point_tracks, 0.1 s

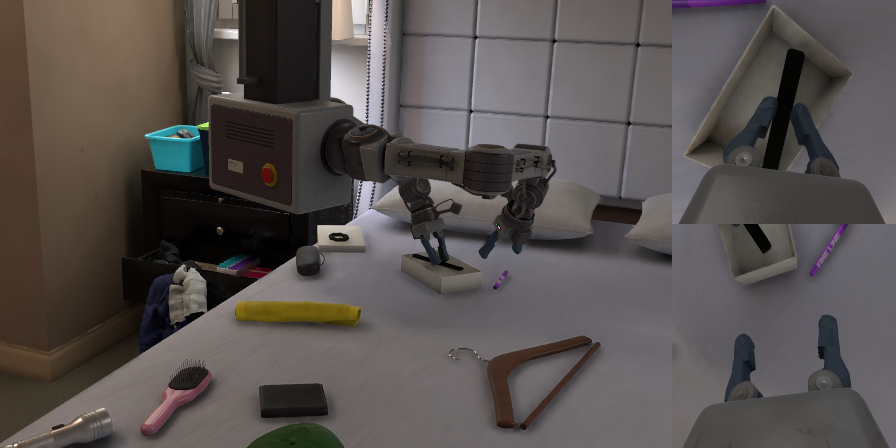R 361 57 1876, -22 71 67, 91 -10 40, 72. L 249 81 2058, 32 94 -10, -70 17 -69, 15. Base. Camera 688, 2 -96 -27
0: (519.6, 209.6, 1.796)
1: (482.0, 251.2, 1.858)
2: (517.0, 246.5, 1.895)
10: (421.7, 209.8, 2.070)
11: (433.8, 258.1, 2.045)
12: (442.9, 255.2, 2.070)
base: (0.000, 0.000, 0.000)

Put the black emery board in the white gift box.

0: (519.6, 209.6, 1.795)
1: (482.0, 251.2, 1.858)
2: (516.9, 246.5, 1.895)
10: (423.6, 222.9, 2.082)
11: (436.9, 270.7, 2.061)
12: (444.1, 268.2, 2.080)
